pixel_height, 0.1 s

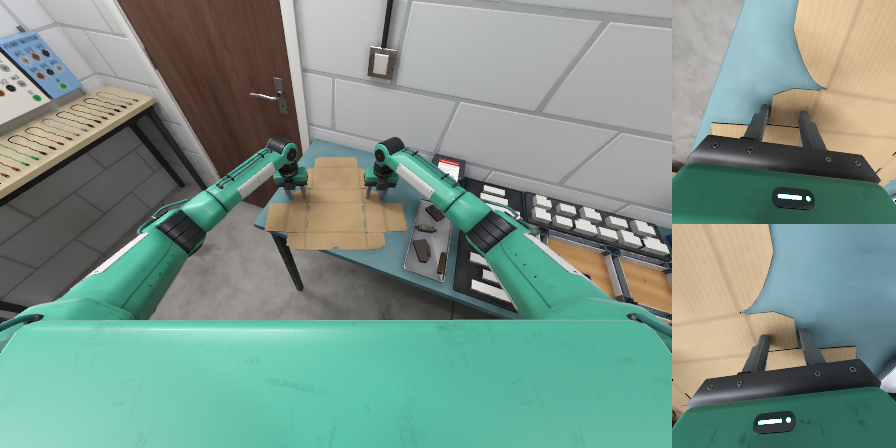R 150 657 571, -7 100 0, 100 7 -1, 46. L -149 656 572, 8 100 -1, 100 -8 1, 45. Base. Head 0 56. Camera 671, 0 83 56, 100 0 0

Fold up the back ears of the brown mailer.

R371195012500500502499 L298194014500500499499 B500500500 E500500
